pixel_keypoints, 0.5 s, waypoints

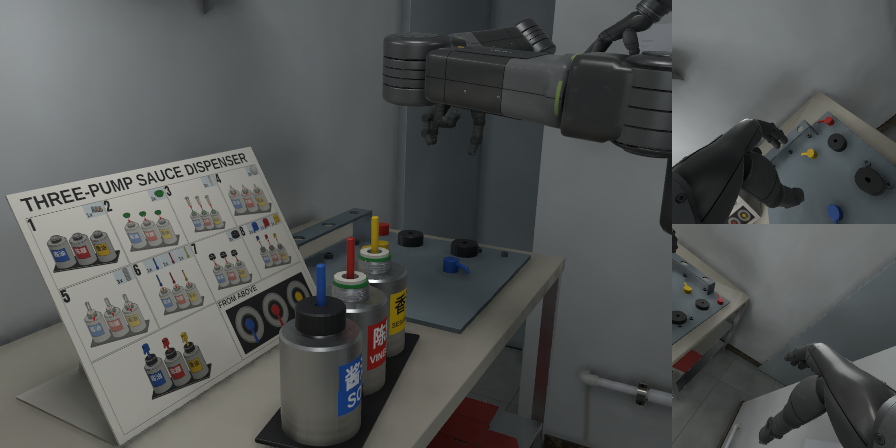R 624 -339 1406, 0 96 27, -83 -16 54, 96, tips 15 -12 123, 21 106 124, 4 106 125, -13 107 122, -28 104 102. L 221 -155 1190, -18 94 28, 81 30 -51, 70, tips 15 -4 125, 24 -89 125, 6 -89 126, -10 -40 66, -22 -39 60. Base. Camera 421, 0 -96 -27

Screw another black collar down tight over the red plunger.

R779191500t500500500 L636322552656415555609409545t500500500i500500500m500500500r500500500l500500499 B500500500
